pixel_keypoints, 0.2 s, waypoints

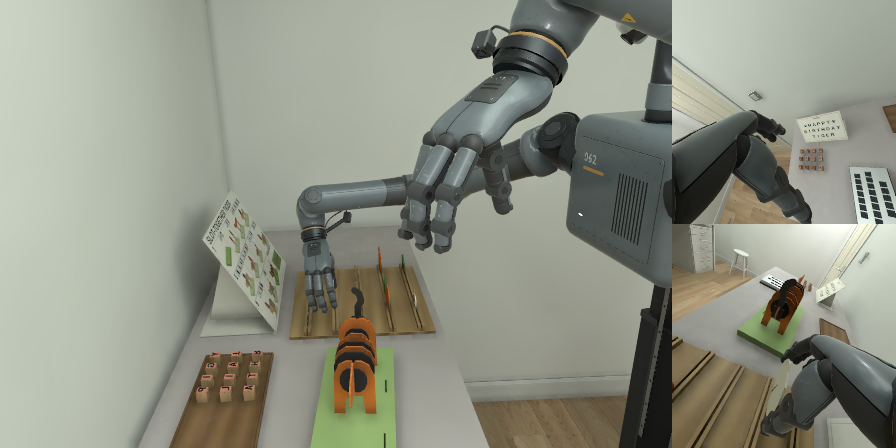R -12 172 1301, 25 91 34, -10 37 -92, 89, tips 16 -2 123, 28 96 125, 6 111 123, -18 107 120. L 122 -9 506, 5 94 34, 83 -23 51, 96, tips 17 13 122, 29 -106 123, 6 -107 125, -18 -107 121. Base. Camera 701, -4 -94 -34

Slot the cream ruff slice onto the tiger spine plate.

R480508480495561478490589482t500502500i500498500m500503500r500505499 L629295500 B500500500
